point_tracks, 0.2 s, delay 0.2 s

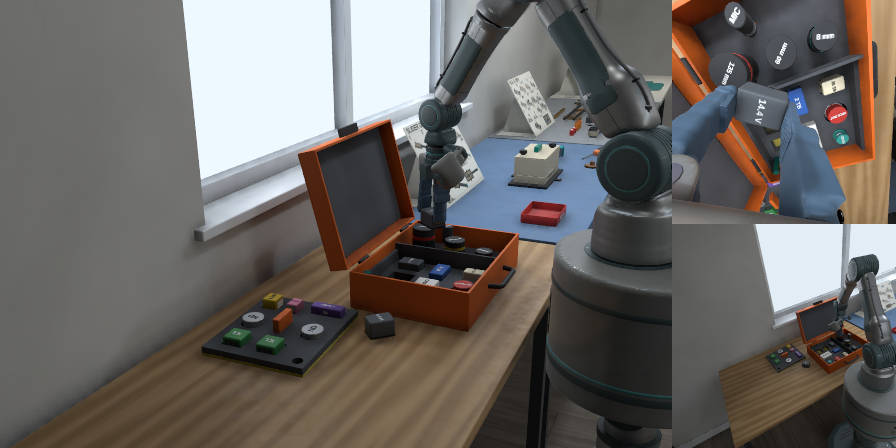R 247 -18 1628, 3 94 33, 41 29 -87, 55. Base. Camera 685, -3 -95 -32
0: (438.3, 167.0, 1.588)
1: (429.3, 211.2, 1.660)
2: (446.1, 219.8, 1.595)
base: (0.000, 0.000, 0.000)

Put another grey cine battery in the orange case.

0: (422.6, 176.3, 1.557)
1: (411.8, 222.2, 1.620)
2: (432.5, 228.6, 1.573)
